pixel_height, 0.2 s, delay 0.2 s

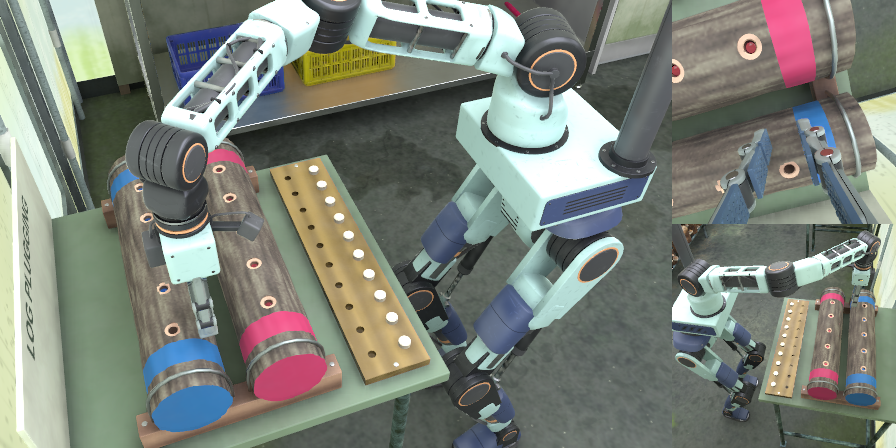R -186 727 548, -1 100 -1, 33 0 -94, 32. Base. Camera 887, 0 71 70, 100 0 0

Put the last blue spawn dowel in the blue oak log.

R236296186500500500501 B500500500
